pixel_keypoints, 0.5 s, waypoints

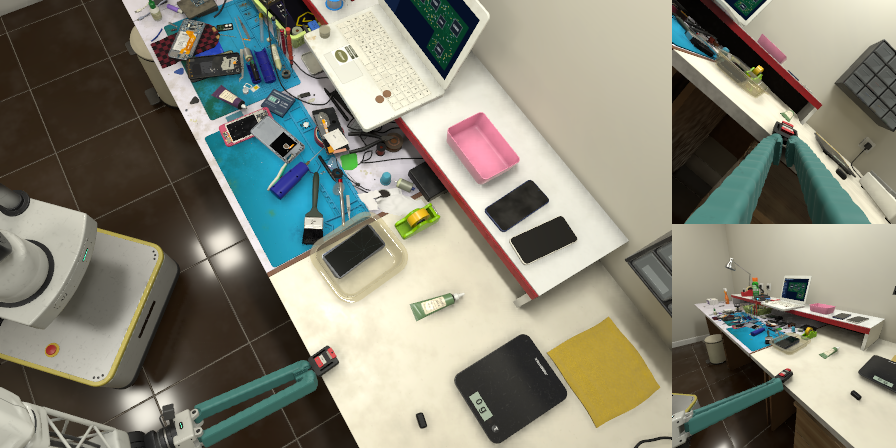R -74 360 1120, 90 -35 26, 41 45 -79, 6. Camera 1179, 1 -36 -93

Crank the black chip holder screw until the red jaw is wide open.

R420759505468727494469729496
